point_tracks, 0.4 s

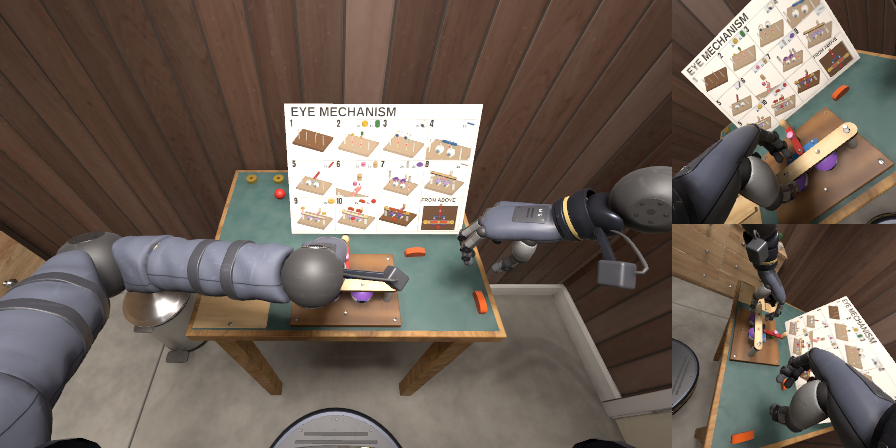R 249 62 507, 0 61 79, -87 -39 30, 29, tips 15 25 125, 24 68 125, 6 69 125, -10 40 66, -22 39 59. L -1 105 570, 2 63 77, -8 77 -63, 34, tips 15 -22 124, 24 -71 125, 6 -71 125, -10 -41 66, -22 -39 59. Base. Head 0 52. Camera 1472, 0 -61 -79
0: (517.4, 214.7, 0.412)
1: (498.0, 266.3, 0.500)
2: (468.5, 253.8, 0.514)
3: (0.015, 0.025, 0.125)
4: (0.024, 0.068, 0.125)
5: (0.006, 0.069, 0.125)
6: (-0.010, 0.040, 0.066)
7: (-0.022, 0.039, 0.059)
10: (332.9, 241.2, 0.477)
11: (333.1, 291.6, 0.553)
12: (335.4, 266.1, 0.587)
13: (0.015, -0.022, 0.124)
14: (0.024, -0.071, 0.125)
15: (0.006, -0.071, 0.125)
16: (-0.010, -0.041, 0.066)
17: (-0.022, -0.039, 0.059)
base: (0.000, 0.000, 0.000)
head: (0.001, 0.909)

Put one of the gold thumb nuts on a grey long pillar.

0: (516.9, 214.7, 0.412)
1: (497.5, 266.3, 0.499)
2: (468.3, 253.9, 0.514)
3: (0.015, 0.024, 0.125)
6: (-0.010, 0.040, 0.065)
7: (-0.021, 0.039, 0.059)
10: (271.0, 230.6, 0.453)
11: (274.3, 283.2, 0.531)
12: (289.8, 259.5, 0.562)
17: (-0.022, -0.040, 0.059)
head: (0.000, 0.907)
